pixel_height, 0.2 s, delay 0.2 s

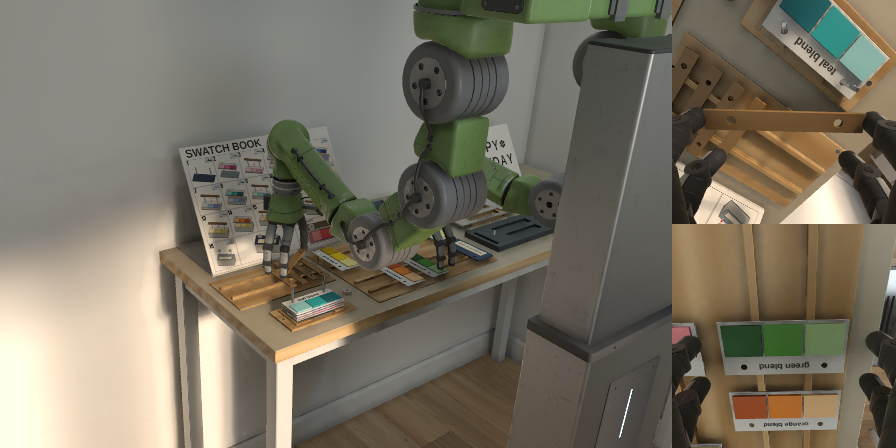R 238 667 1436, 0 100 0, 61 0 -79, 125, tips 18 -70 147, 18 70 147, -18 70 147, -18 -70 147. L -80 620 1279, 0 100 0, -27 0 -96, 116, tips 18 66 147, 18 -66 147, -18 -56 149, -18 55 149. Base. Camera 711, 2 39 92, 100 -4 0

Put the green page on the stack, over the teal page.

R424250044500500500499i500500500m500500500r500501500 L297261091499547500486t500497501i500505500m500495499r500505499 B500500500
